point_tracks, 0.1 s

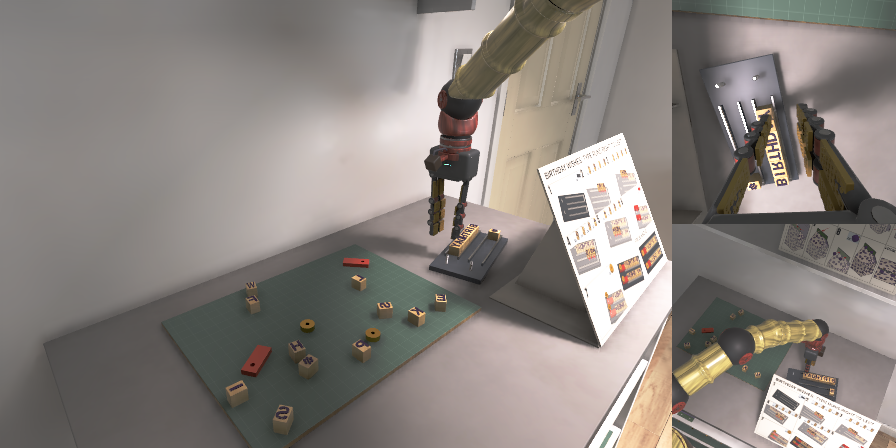R 248 7 904, 1 91 41, -73 -27 63, 34. Base. Camera 445, -1 -91 -40
0: (450.9, 174.7, 0.855)
1: (456.4, 229.4, 0.887)
2: (434.8, 222.8, 0.921)
base: (0.000, 0.000, 0.000)

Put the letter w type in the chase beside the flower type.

0: (425.5, 178.1, 0.833)
1: (431.4, 234.3, 0.864)
2: (411.1, 227.0, 0.900)
